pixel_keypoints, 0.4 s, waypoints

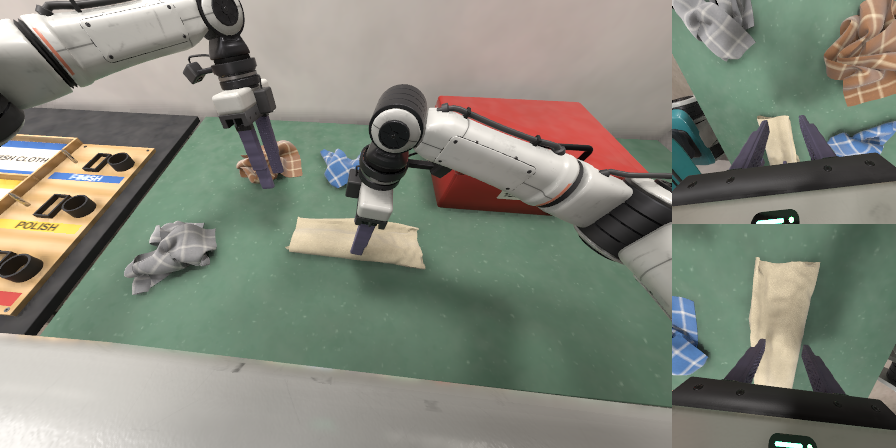R 48 20 496, -10 56 82, -15 81 -57, 68. L -135 -105 501, 14 77 62, 11 -64 76, 56. Base. Head 6 54. Camera 1269, 0 -58 -81

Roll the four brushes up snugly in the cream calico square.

R532479564521504549518555554 B500500500
